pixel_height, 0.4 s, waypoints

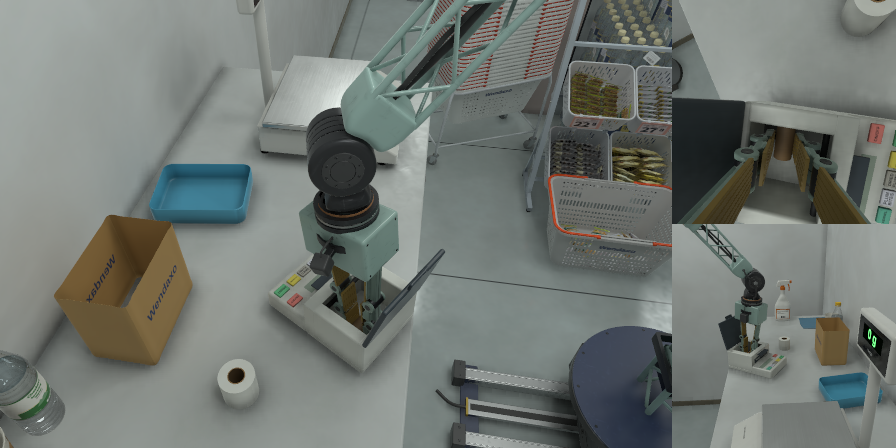R 32 744 494, 9 99 -8, -76 12 64, 30. Camera 798, -1 72 69, 100 1 0

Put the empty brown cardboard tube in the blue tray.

R359318053500500500492
